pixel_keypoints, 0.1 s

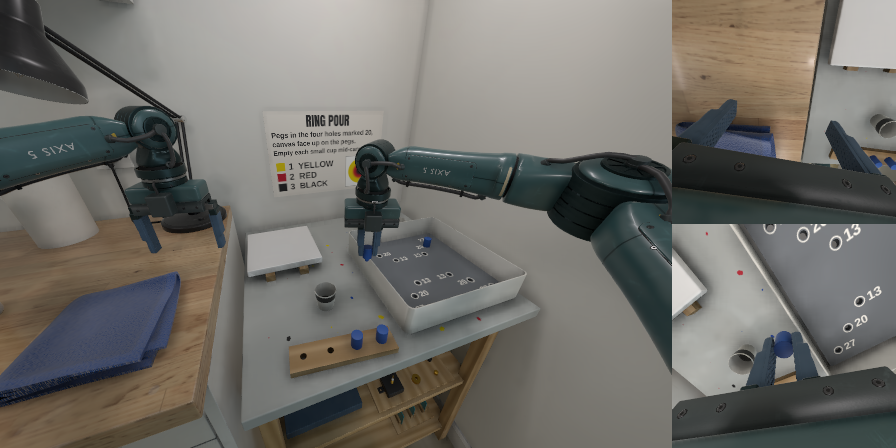R 73 59 518, 0 86 51, 100 1 -1, 21. L -291 37 441, 0 89 46, 99 -7 14, 110. Base. Head -9 28. Camera 411, 0 -89 -46

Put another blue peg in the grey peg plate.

R542455590531521581543521581 L331439500 B500500500
